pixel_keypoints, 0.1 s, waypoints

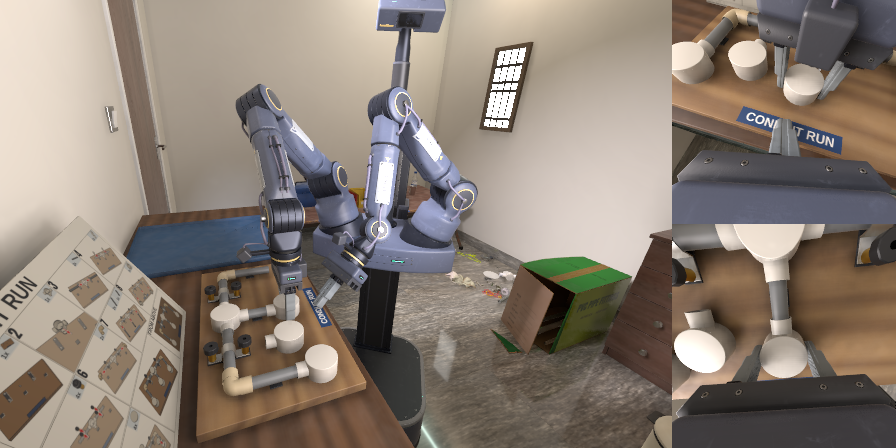R -116 191 709, -4 93 36, -36 -35 86, 59. L -39 188 732, -62 78 -13, -57 -33 75, 0. Base. Camera 478, 4 -93 -36

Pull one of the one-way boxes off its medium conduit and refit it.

R455551507459631513453606500 L513563507482619511486625511 B500500500
